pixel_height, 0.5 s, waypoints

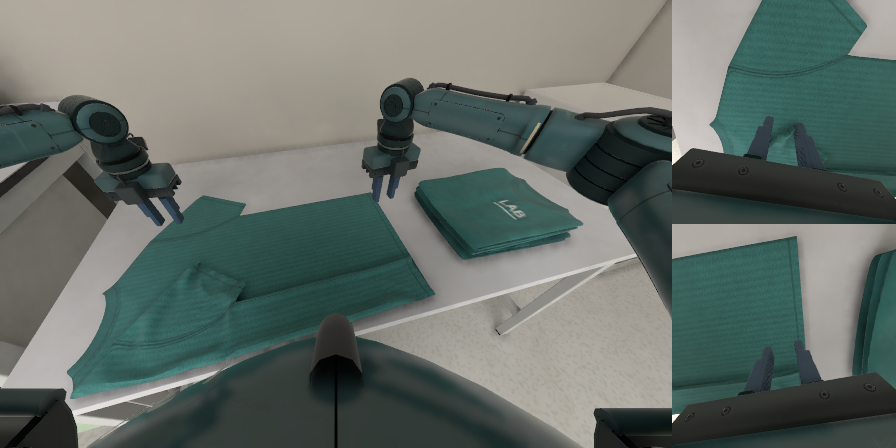R 115 342 433, -1 100 0, 94 1 35, 30. L -365 344 352, 1 100 0, 99 -1 14, 30. Base. Head 0 46. Camera 463, 0 72 70, 100 0 0

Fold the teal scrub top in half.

R382192102500430500500 L178207100500568500500 B500500500
